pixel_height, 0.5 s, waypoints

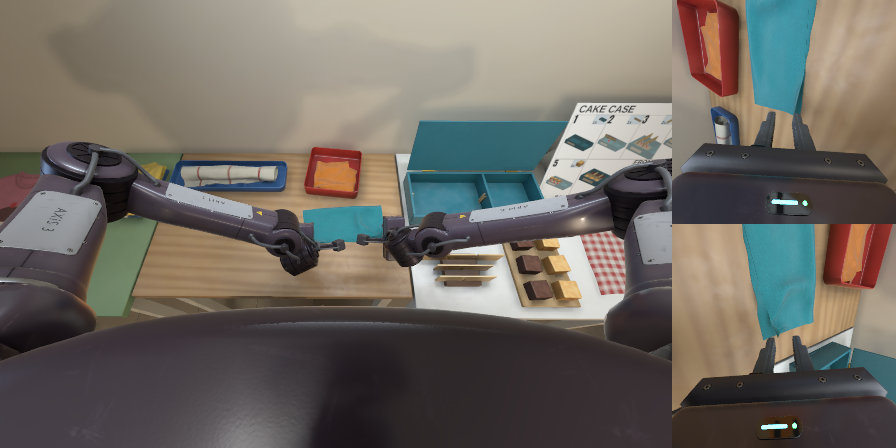R 147 691 339, -2 81 59, -3 -59 81, 24. L -82 691 319, -2 81 58, 2 58 -81, 24. Base. Head 0 62. Camera 755, 0 88 47, 100 0 0

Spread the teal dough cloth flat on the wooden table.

R380218033436496497484 L308224033436496497484 B500500500 E500500
